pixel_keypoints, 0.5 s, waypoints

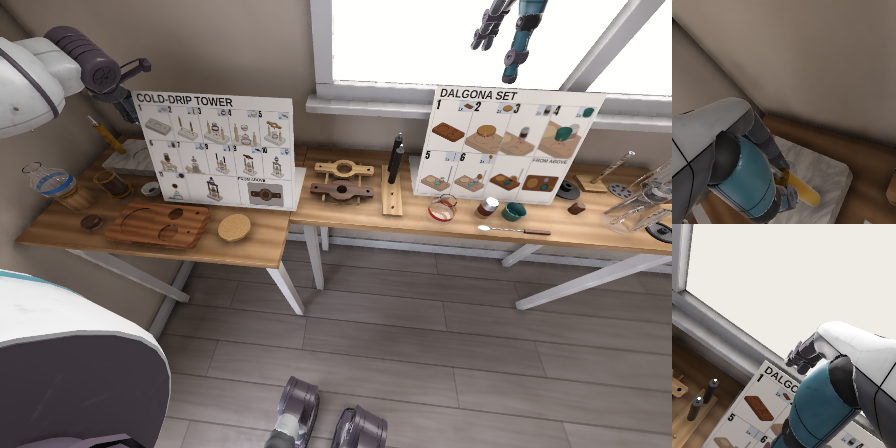R 294 -313 413, -1 55 83, 1 -83 55, 119, tips 21 -14 152, 30 130 154, 6 130 155. L -595 -295 701, 0 55 83, 75 55 -36, 6, tips 21 -39 153, 24 -76 154, 9 -55 86. Base. Camera 554, 0 -55 -83

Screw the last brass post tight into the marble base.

R708116499t500500500 L279297499309360500311356499t503475491i504523491m500500494 B500500500
